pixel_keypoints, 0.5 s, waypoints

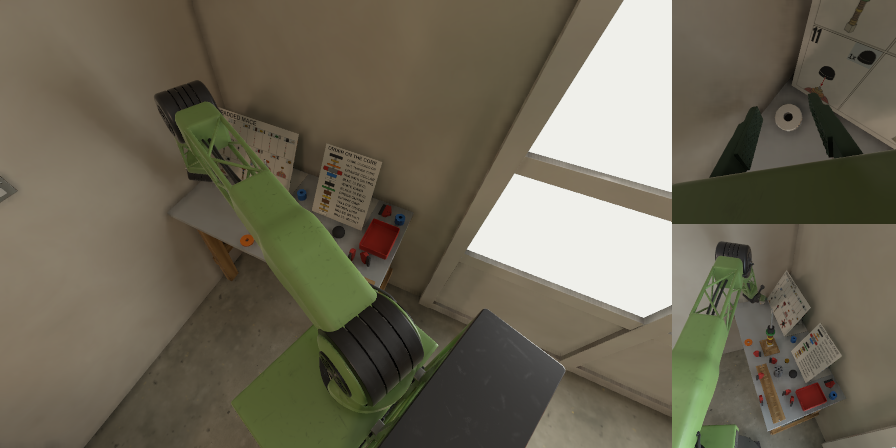R -587 -246 1438, -26 -15 95, 93 -29 21, 61. Base. Camera 1066, 0 -60 -80

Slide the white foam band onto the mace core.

R374429533369432532383426530 B500500500
